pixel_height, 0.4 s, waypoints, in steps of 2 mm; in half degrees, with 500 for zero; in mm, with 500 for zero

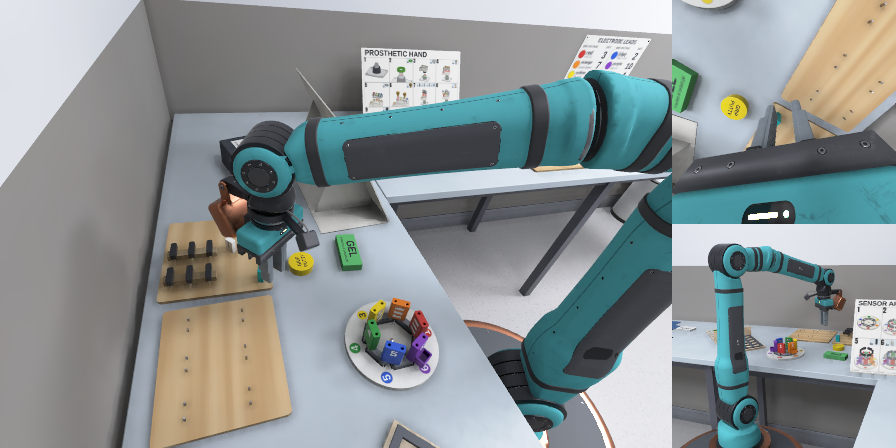R -65 466 403, 1 100 0, -52 0 -86, 21. Camera 1353, 7 65 76, 99 -10 0

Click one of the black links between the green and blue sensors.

R214252436500568500500
